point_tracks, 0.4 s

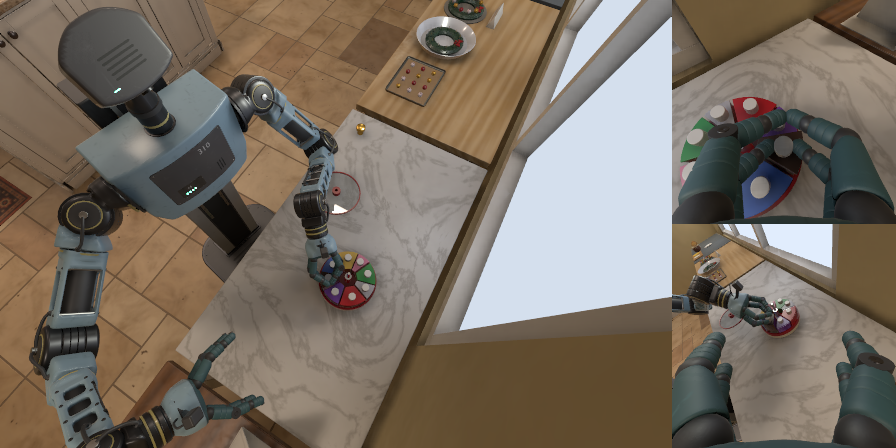R -188 284 581, 66 -28 70, 43 90 -5, 112, tips 19 -66 131, 19 66 131, -19 66 131, -19 -66 131. L -19 154 836, 22 93 30, -96 26 -12, 0, tips 19 9 128, 19 -5 126, -19 -16 130, -19 16 130. Base. Camera 946, 1 -39 -92
0: (174.1, 413.9, 0.497)
1: (224.2, 338.0, 0.584)
2: (252.3, 400.9, 0.577)
3: (0.019, -0.066, 0.131)
4: (0.019, 0.066, 0.131)
5: (-0.019, 0.066, 0.131)
6: (-0.019, -0.066, 0.131)
10: (318.0, 239.0, 0.800)
11: (324.6, 279.3, 0.834)
12: (331.5, 277.3, 0.837)
13: (0.019, 0.009, 0.128)
14: (0.019, -0.005, 0.126)
15: (-0.019, -0.016, 0.130)
16: (-0.019, 0.016, 0.130)
base: (0.000, 0.000, 0.000)

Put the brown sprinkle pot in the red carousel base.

0: (174.1, 414.0, 0.497)
1: (224.3, 338.1, 0.584)
2: (252.3, 401.1, 0.577)
10: (318.5, 241.7, 0.822)
11: (323.5, 281.3, 0.856)
12: (333.0, 278.5, 0.860)
13: (0.019, 0.012, 0.129)
14: (0.019, -0.011, 0.129)
15: (-0.019, -0.011, 0.128)
16: (-0.019, 0.011, 0.128)
